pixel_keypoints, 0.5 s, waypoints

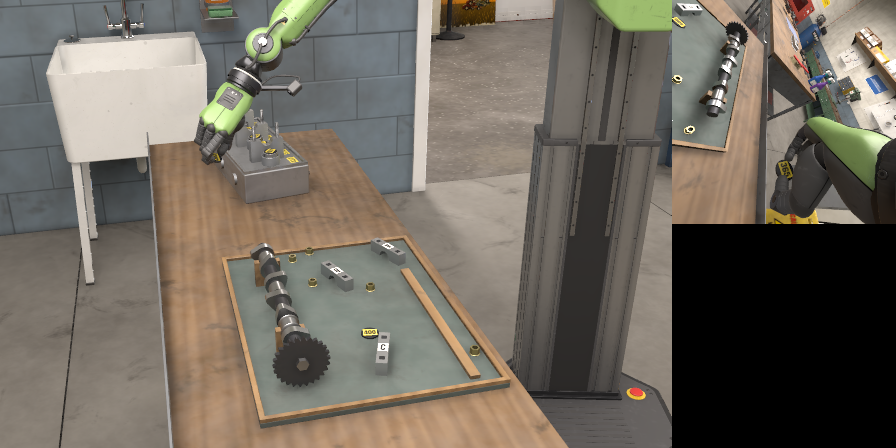R -226 -118 1456, -37 77 52, -35 41 -84, 13, tips 17 27 107, 17 66 108, 6 44 66, -10 41 59. Base. Camera 1562, -1 -90 -43

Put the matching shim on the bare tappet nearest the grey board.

R397321501379400497375406504t499502498i501496498m500500500r500501499 B493501331
